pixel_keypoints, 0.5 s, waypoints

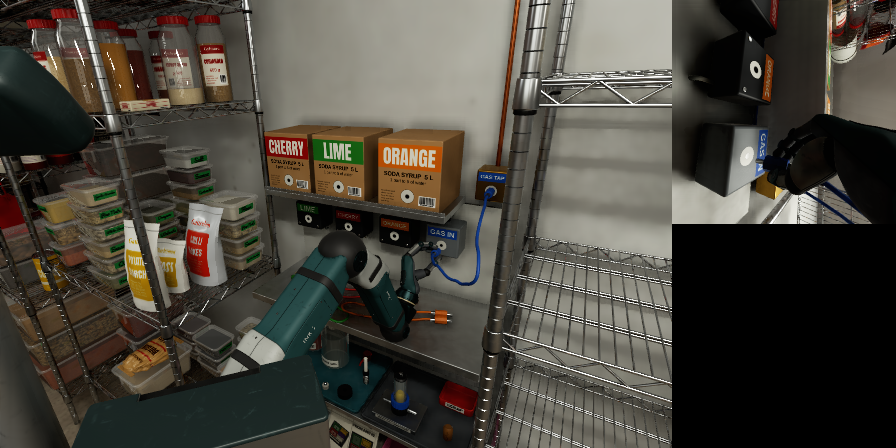R 278 83 1036, 87 -44 22, -46 -88 6, 15, tips 15 32 124, 24 62 125, 7 62 125. Base. Camera 1513, -4 -93 -37

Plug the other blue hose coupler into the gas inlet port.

R563570509599545509595535508t502521493i498490497m499490495 B500500500
